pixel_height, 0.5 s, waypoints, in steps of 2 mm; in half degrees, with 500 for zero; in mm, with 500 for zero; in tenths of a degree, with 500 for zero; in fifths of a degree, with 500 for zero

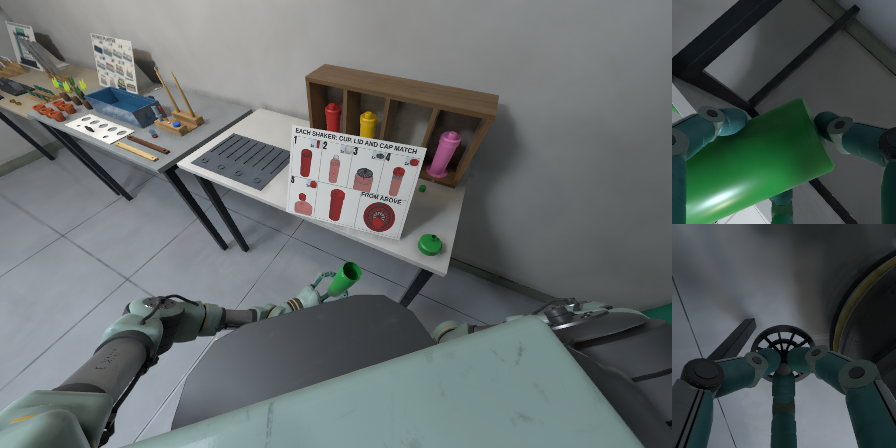R 342 920 138, 9 100 4, -91 10 -41, 7, tips 0 -12 146, 10 5 147, -10 5 147. L 2 746 300, 77 34 54, -36 93 -7, 58, tips 0 33 146, 33 -20 146, -33 -21 146. Base. Head -15 52. Camera 1438, 0 79 61, 100 0 0

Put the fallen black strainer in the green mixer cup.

R419320325482428493493t500508496i492494495m509495496 L336286346500500500485t499489497i464511485m537511483 B500500500
